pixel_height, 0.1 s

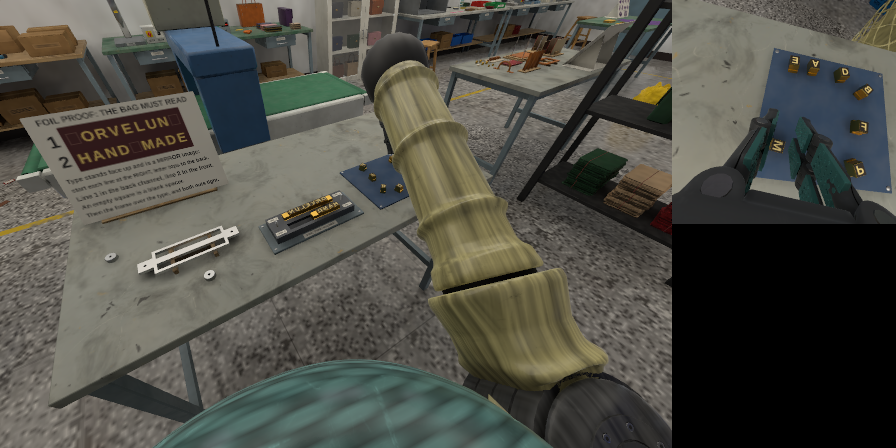R 224 470 852, 23 87 -45, -89 0 -45, 25. Base. Camera 542, 0 72 70, 100 0 0

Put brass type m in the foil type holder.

R395148068500500501500 B500500500
